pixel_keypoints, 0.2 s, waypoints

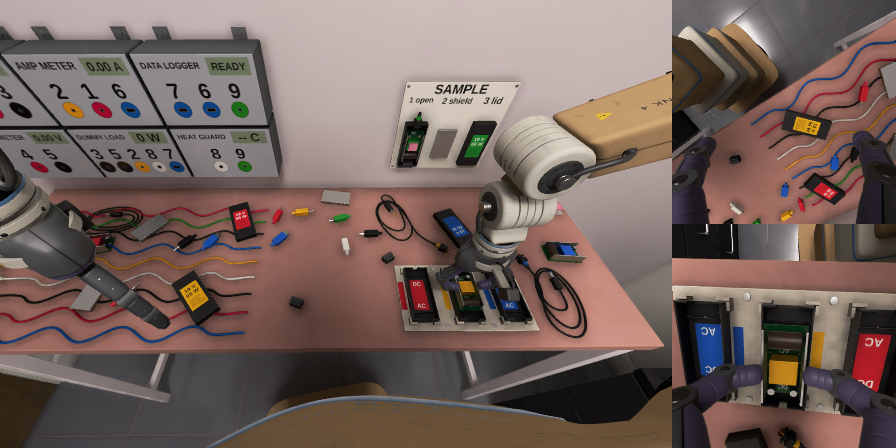R 260 127 529, 10 66 75, -100 7 7, 32, tips 0 -26 130, 0 23 131. L -277 87 343, 0 63 78, -87 -38 31, 126, tips 0 75 146, 0 -74 147. Base. Head -10 51. Camera 530, 0 -63 -78

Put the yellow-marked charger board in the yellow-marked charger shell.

R648543511637594511618595507t500507496i500491497 L205517500 B500500500
